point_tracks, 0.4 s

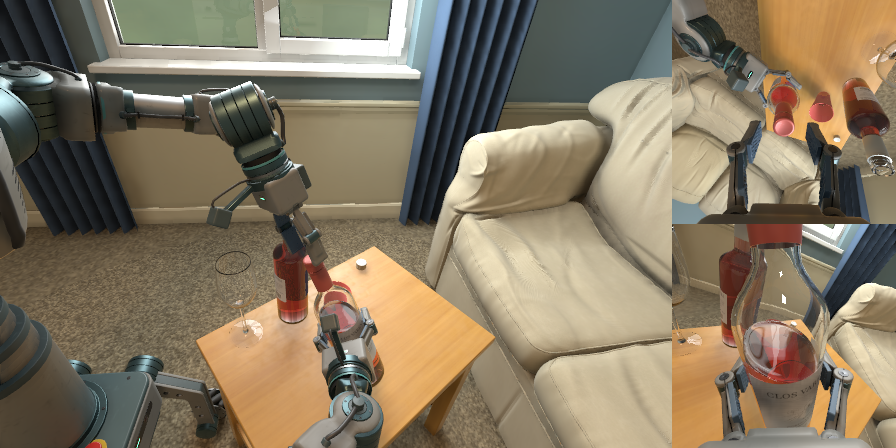R 15 183 638, -3 -35 94, 94 -33 -9, 72. L -48 40 539, 33 82 47, -61 -19 77, 57. Camera 1174, 4 -80 -59
0: (347.5, 369.4, 0.526)
1: (320.0, 328.7, 0.642)
2: (366.6, 313.5, 0.634)
10: (273.3, 181.8, 0.483)
11: (292.1, 242.8, 0.569)
12: (318.6, 255.1, 0.510)

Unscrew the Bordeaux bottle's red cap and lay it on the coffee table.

0: (347.5, 368.9, 0.524)
1: (322.5, 327.5, 0.640)
2: (364.1, 313.8, 0.633)
10: (278.7, 195.0, 0.492)
11: (298.3, 254.1, 0.572)
12: (320.4, 265.2, 0.523)
